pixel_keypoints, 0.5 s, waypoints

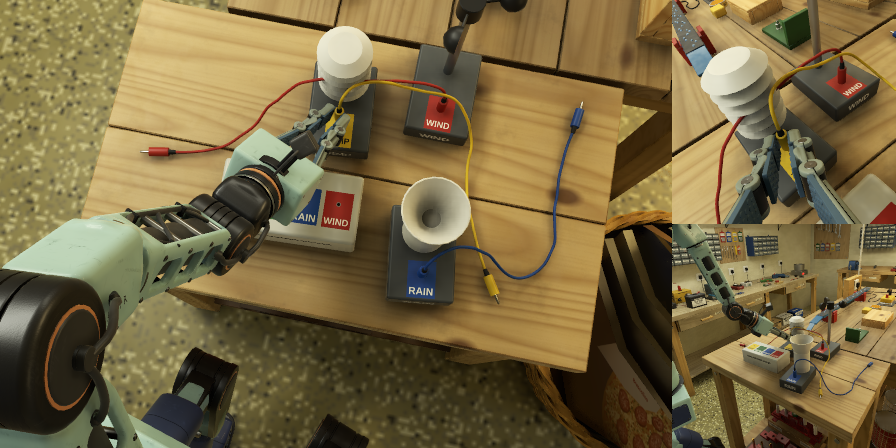R -7 -134 986, 44 -52 73, 82 56 -9, 12. Base. Camera 1025, 0 -21 -98

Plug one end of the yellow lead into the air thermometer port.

R450419516487351514499363515
